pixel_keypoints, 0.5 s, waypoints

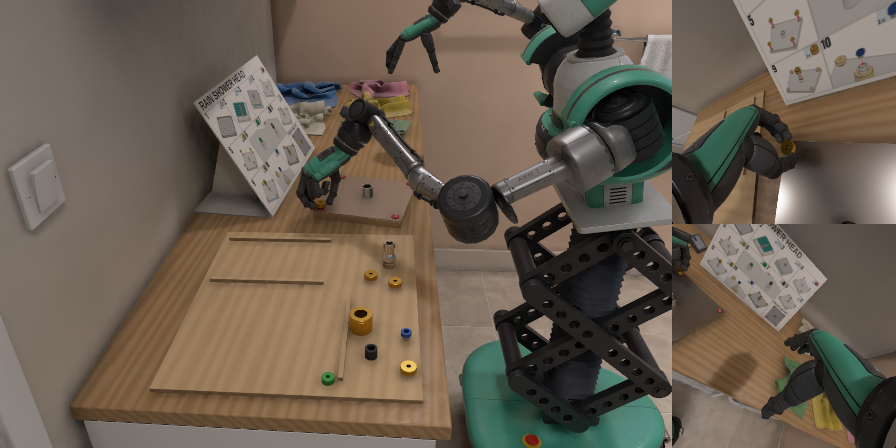R 201 -403 1495, 3 87 49, -99 -2 10, 96, tips 15 -12 123, 21 106 124, 4 106 125, -13 107 122, -28 104 102. L -35 -52 1292, 3 86 51, 97 -15 20, 25, tips 16 -27 124, 24 -65 125, 6 -67 125, -10 -40 66, -21 -39 59. Base. Camera 625, -3 -87 -49

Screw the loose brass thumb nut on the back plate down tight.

R578196500598267500554268500 L481391502488466493479463508t501479494i499512497m500511496r500500498l500499498 B500500500
